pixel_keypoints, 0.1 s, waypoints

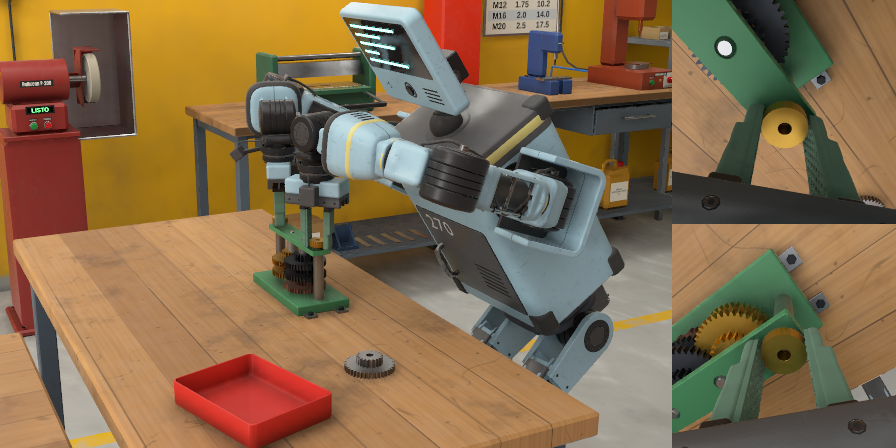R -115 -13 1930, 1 96 27, -7 -27 96, 31. L -35 32 1769, 1 96 27, 92 10 -39, 31. Base. Camera 643, 0 -96 -27

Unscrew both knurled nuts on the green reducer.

R441404500445491508439488491 L479430501485523506475524494 B499500500
